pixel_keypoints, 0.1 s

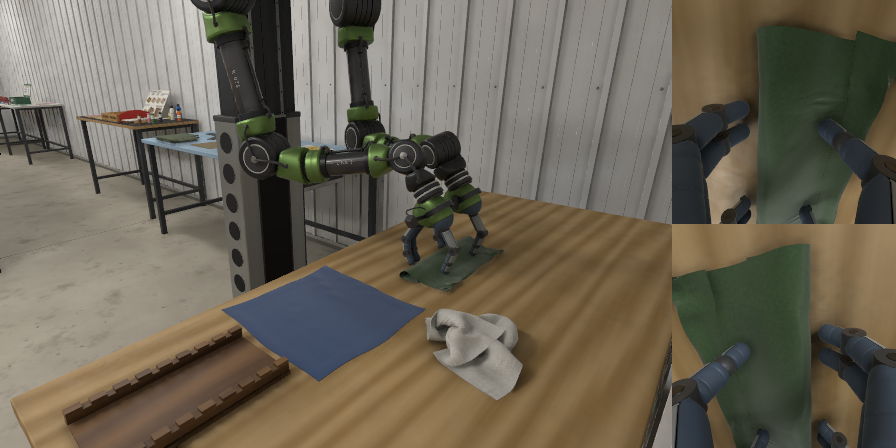R 208 84 941, 1 94 35, -73 -24 65, 62, tips 0 -40 146, 12 39 147, -12 39 146. L 297 51 1029, 1 94 35, 72 24 -65, 62, tips 0 40 145, 12 -39 147, -12 -39 147. Base. Camera 1279, -1 -94 -34

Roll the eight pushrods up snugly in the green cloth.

R595479500606562503577548498t500502500i500498500m500498500 L625460500634536502606524498t500498500i500502500m500502500 B500500500
